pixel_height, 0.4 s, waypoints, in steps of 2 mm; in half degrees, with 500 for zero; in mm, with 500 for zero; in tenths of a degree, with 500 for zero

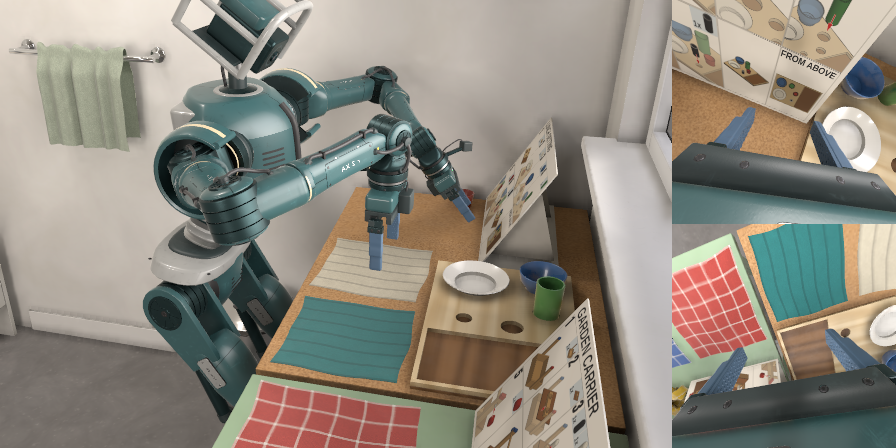R 88 589 1091, 0 100 0, 31 0 95, 110. L 322 727 1545, 60 80 -4, -6 -1 -100, 78. Base. Camera 1616, 0 45 90, 100 0 0

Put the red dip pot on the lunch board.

R384246514 L461190434500480503500 B500500500
